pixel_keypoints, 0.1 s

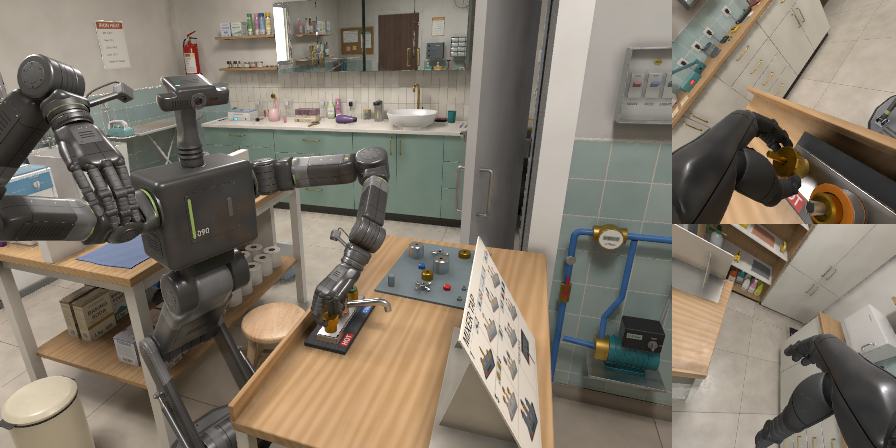R -358 -26 742, 4 93 37, 72 23 -65, 96, tips 15 -12 123, 21 106 124, 4 106 125, -13 107 122, -28 104 102. L -14 229 1125, 1 94 35, 78 -23 59, 33, tips 15 -23 124, 24 -71 125, 6 -70 125, -10 -43 56, -22 -42 51. Base. Camera 703, -4 -93 -37

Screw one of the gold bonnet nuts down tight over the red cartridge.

R263365500 L494573498501636489486639512t501478494i498512497m500510496r499500500l500500500 B500500500
